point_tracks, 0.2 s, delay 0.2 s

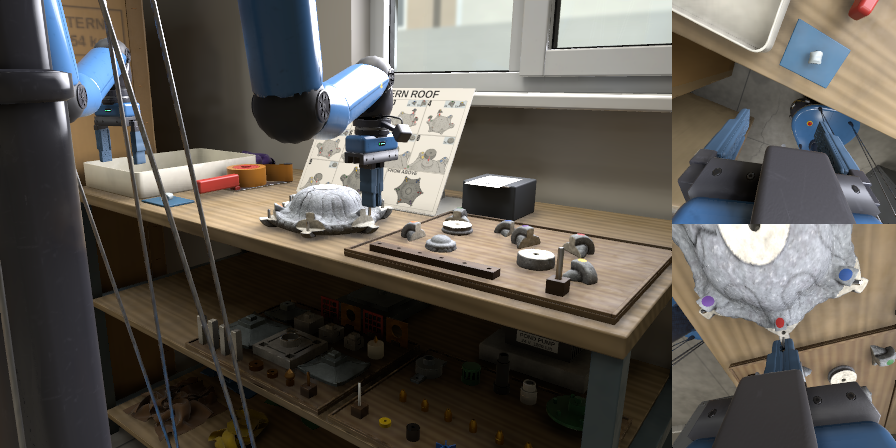R 67 -45 1062, 1 97 25, 72 -18 66, 5. L -489 -152 1289, 1 97 26, 90 10 -43, 94. Base. Camera 296, -1 -97 -25
0: (370.8, 134.9, 1.031)
1: (366.1, 200.0, 1.053)
2: (375.0, 198.0, 1.070)
10: (115.5, 102.9, 1.258)
11: (140.0, 157.8, 1.264)
12: (103.3, 155.2, 1.313)
base: (0.000, 0.000, 0.000)

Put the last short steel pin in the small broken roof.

0: (370.6, 145.3, 1.036)
1: (366.8, 209.7, 1.060)
2: (374.0, 207.9, 1.073)
